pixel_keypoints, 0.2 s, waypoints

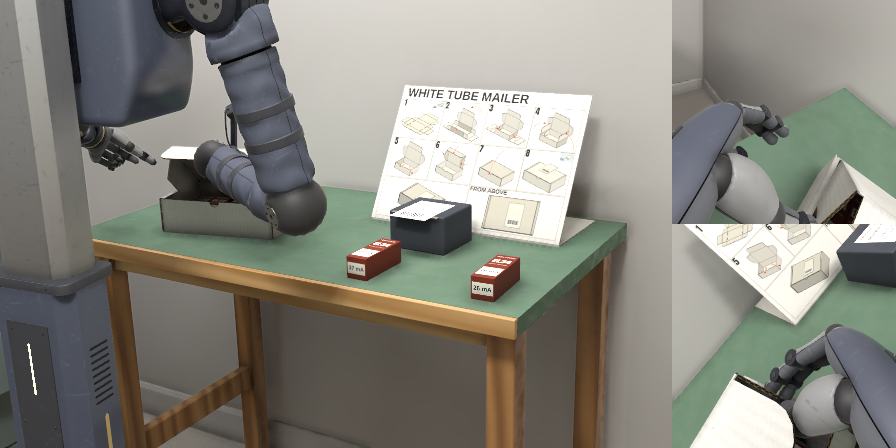R -122 -91 1875, -4 13 99, 99 14 2, 0, tips 15 38 124, 25 50 124, 7 53 125, -10 43 55, -22 42 51. L -407 -139 1950, 73 45 52, 51 15 -85, 80, tips 15 1 125, 24 -94 125, 7 -95 125, -10 -41 65, -21 -39 59. Base. Camera 1355, -4 -96 -28

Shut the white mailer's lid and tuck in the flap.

R438417502434435501444437502t508528487i495488495m498491495r500499500l500500500 L268329520315390508310380512t500500500i500500500m500500500r500501501l500500500 B500500500
